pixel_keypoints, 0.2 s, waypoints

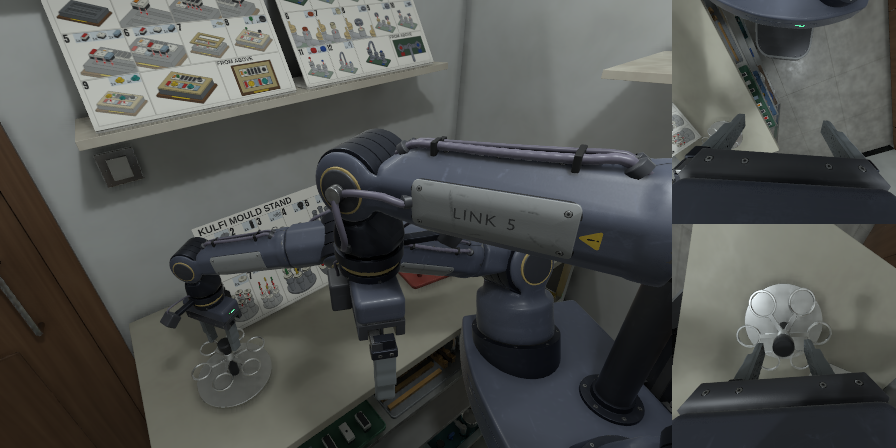R -251 259 794, 9 85 51, -90 -15 41, 56. L 46 146 433, 9 85 51, 11 50 -86, 110. Base. Camera 727, -9 -85 -51

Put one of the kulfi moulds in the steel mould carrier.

R383585502411652504385640503 L532561500548749500527621500 B500500500
